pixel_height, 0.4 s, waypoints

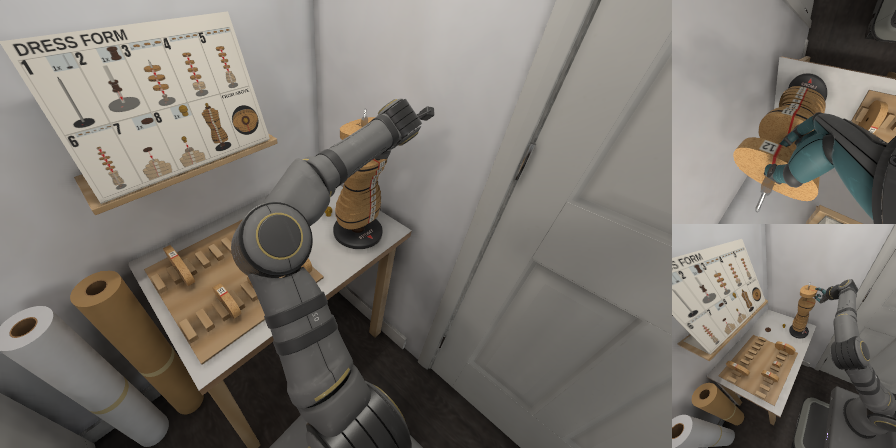R 99 353 710, -11 3 99, -2 100 -3, 15, tips 14 21 104, 13 60 106, 5 38 54. Base. Camera 717, 0 67 74, 100 0 0

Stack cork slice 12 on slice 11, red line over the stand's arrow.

R375148324499497500504t499496500i499502500m500499508 B500500500
